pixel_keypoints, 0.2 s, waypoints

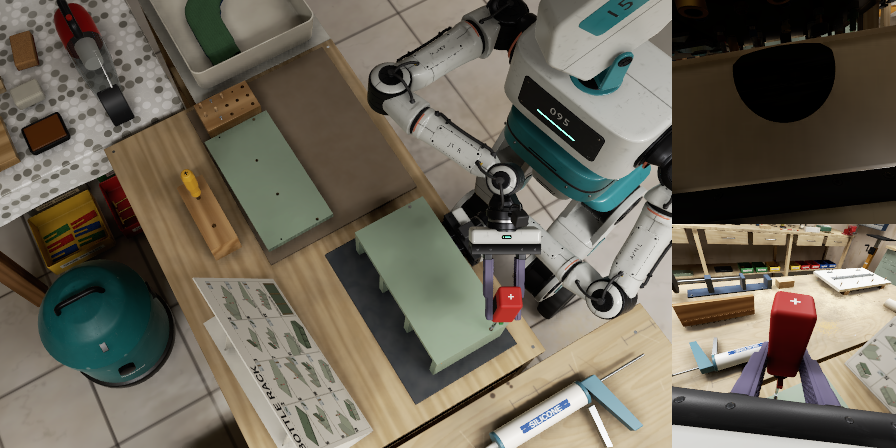R 322 172 1393, 1 99 13, -100 0 6, 42. L 180 94 1657, -87 46 -15, 49 80 -36, 16. Base. Camera 1628, -5 -39 -92

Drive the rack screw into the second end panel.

R666544504677634506651634506 L621523499579564501575554497 B500500500
